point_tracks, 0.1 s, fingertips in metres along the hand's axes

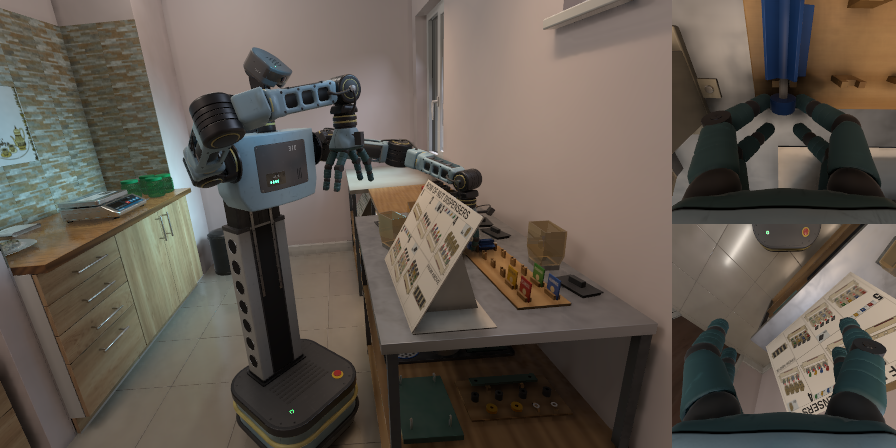R 34 -112 914, 8 95 30, 69 -27 67, 112, tips 19 -66 131, 19 66 131, -19 66 131, -19 -66 131. L 430 72 1174, 8 95 30, 2 30 -95, 22, tips 19 18 131, 19 -20 131, -19 -19 131, -19 19 131. Base. Camera 494, -9 -95 -30
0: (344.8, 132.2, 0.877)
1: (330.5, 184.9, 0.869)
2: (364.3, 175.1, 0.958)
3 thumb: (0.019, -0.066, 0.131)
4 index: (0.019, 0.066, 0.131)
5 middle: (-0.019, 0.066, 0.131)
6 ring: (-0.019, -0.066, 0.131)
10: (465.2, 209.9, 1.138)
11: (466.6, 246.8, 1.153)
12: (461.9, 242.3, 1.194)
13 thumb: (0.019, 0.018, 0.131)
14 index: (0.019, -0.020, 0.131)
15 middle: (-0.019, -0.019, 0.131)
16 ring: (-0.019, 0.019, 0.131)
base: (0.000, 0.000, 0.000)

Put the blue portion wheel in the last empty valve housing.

0: (344.8, 132.2, 0.877)
1: (330.6, 184.9, 0.869)
2: (364.3, 175.1, 0.958)
10: (465.0, 210.0, 1.137)
11: (465.4, 246.0, 1.161)
12: (462.5, 243.3, 1.185)
13 thumb: (0.019, 0.008, 0.127)
14 index: (0.019, -0.004, 0.125)
15 middle: (-0.019, -0.004, 0.125)
16 ring: (-0.019, 0.004, 0.125)
